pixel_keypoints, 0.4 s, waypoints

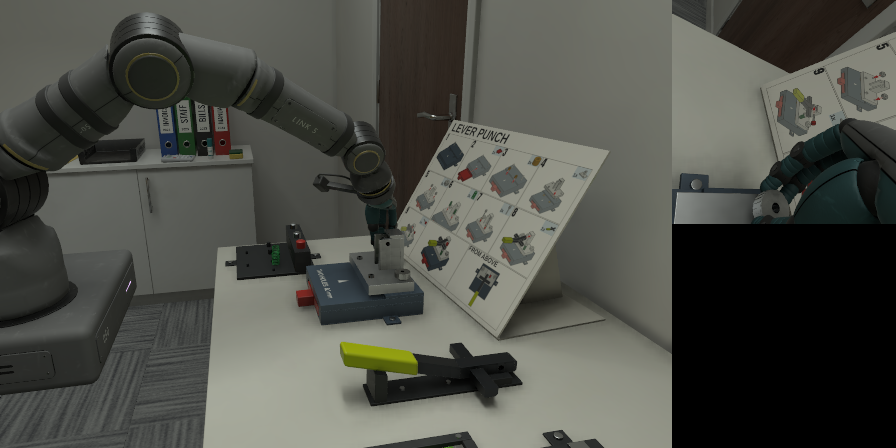R 82 35 902, 2 95 30, 50 -27 82, 15, tips 12 23 104, 20 49 105, 6 52 105. Base. Camera 385, -1 -95 -31

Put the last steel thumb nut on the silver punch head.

R546431501540530512549527489t502514496i499494498m500493497 B500500500
